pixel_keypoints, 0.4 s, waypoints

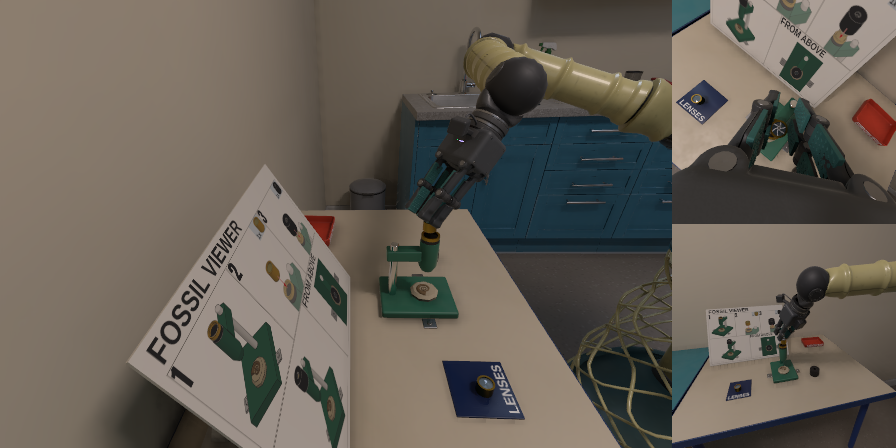R 155 -25 557, -54 82 18, -38 -44 81, 23. Camera 456, -4 -87 -49

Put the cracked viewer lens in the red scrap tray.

R592357700555432733553427696
